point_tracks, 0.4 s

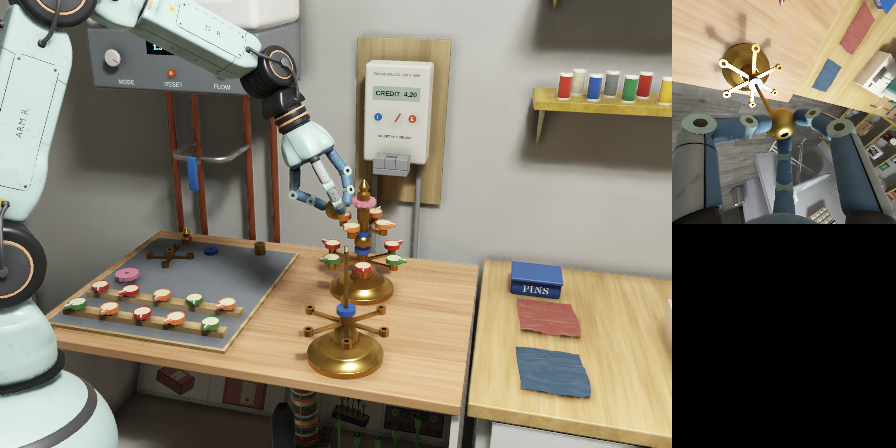R 0 -35 1117, 45 87 19, 83 -33 -45, 29, tips 0 -23 134, 18 10 148, -20 12 148. Base. Camera 676, 0 -93 -38
0: (303.3, 141.7, 1.094)
1: (323.7, 207.8, 1.128)
2: (346.7, 198.1, 1.106)
3: (0.000, -0.023, 0.134)
4: (0.018, 0.010, 0.148)
5: (-0.020, 0.012, 0.148)
base: (0.000, 0.000, 0.000)

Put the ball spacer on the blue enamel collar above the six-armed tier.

0: (311.0, 153.6, 1.068)
1: (335.4, 220.0, 1.094)
2: (351.5, 213.3, 1.078)
3: (0.000, -0.020, 0.132)
4: (0.008, 0.005, 0.145)
5: (-0.011, 0.007, 0.145)
